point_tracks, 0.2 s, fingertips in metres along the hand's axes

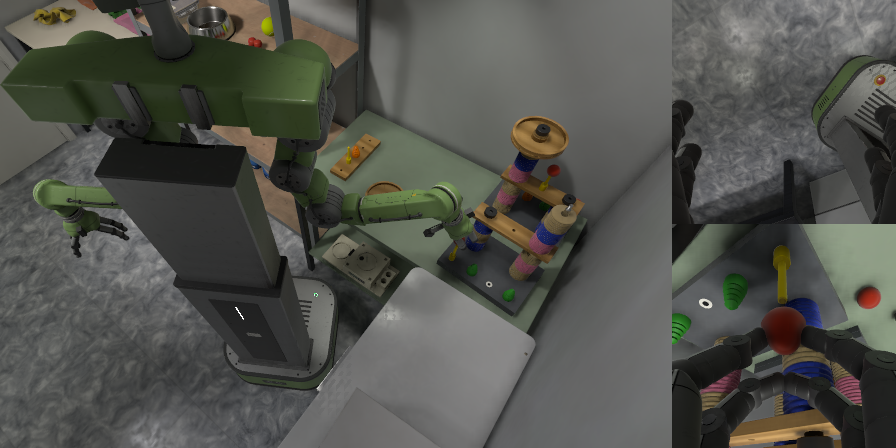R 381 33 1192, 49 35 80, -27 -81 53, 20, tips 18 -17 146, 18 19 146, -18 5 141, -18 -6 142. L -756 56 1302, 3 54 84, 91 -36 19, 126, tips 18 74 147, 18 -74 147, -18 -74 147, -18 74 147. Base. Camera 1942, -3 -54 -84
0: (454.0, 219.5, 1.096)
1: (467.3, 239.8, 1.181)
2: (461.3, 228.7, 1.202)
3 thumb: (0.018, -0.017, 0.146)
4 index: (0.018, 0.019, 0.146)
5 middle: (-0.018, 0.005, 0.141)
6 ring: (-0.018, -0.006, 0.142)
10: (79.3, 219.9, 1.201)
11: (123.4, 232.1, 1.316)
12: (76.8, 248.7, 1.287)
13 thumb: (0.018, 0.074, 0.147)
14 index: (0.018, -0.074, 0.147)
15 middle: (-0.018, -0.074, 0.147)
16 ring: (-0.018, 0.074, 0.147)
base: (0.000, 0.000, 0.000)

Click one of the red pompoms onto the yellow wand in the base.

0: (453.3, 221.1, 1.103)
1: (465.5, 239.1, 1.192)
2: (461.8, 232.3, 1.205)
3 thumb: (0.018, -0.003, 0.141)
4 index: (0.018, -0.008, 0.134)
5 middle: (-0.018, -0.005, 0.136)
6 ring: (-0.018, 0.004, 0.137)
10: (79.2, 219.8, 1.201)
11: (123.4, 232.1, 1.316)
12: (76.9, 248.6, 1.288)
